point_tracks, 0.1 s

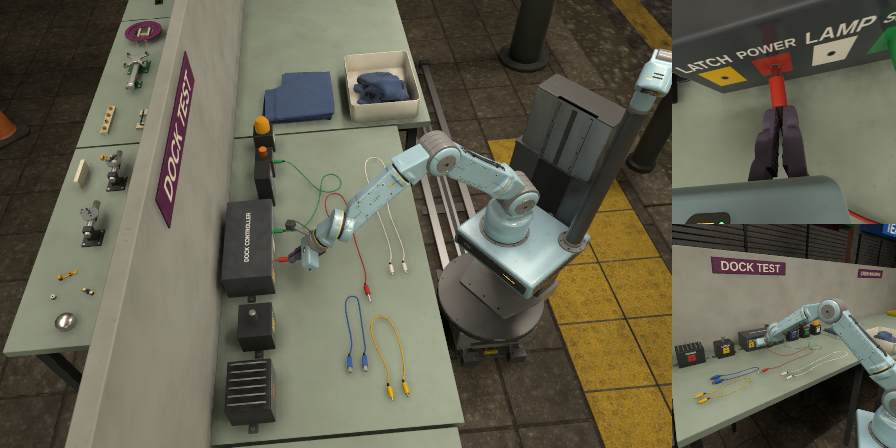R -127 97 1539, -73 48 49, -7 -77 64, 5. Base. Camera 1297, -5 -63 -77
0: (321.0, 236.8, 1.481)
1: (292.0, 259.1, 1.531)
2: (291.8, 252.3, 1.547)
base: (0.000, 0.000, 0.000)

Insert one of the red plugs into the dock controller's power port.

0: (319.7, 237.2, 1.481)
1: (290.9, 258.7, 1.534)
2: (290.8, 253.2, 1.547)
